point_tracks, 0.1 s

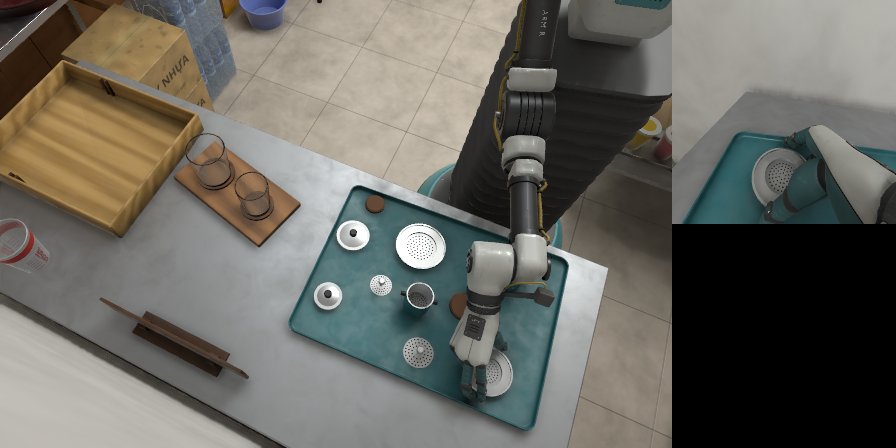R 294 279 891, 38 69 61, -58 69 -43, 96, tips 15 -11 123, 23 101 126, 5 103 126, -10 40 66, -22 39 60. Base. Camera 943, 0 -45 -89
0: (477.1, 334.9, 0.817)
1: (502.1, 345.0, 0.915)
2: (475.1, 395.1, 0.866)
3: (0.015, -0.011, 0.123)
4: (0.023, 0.101, 0.126)
5: (0.005, 0.103, 0.126)
6: (-0.010, 0.040, 0.066)
7: (-0.022, 0.039, 0.060)
base: (0.000, 0.000, 0.000)

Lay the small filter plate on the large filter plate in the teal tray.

0: (477.0, 334.9, 0.817)
1: (500.8, 347.4, 0.913)
2: (476.5, 392.4, 0.868)
3: (0.017, 0.003, 0.127)
4: (0.023, 0.105, 0.124)
5: (0.003, 0.097, 0.127)
7: (-0.021, 0.039, 0.060)
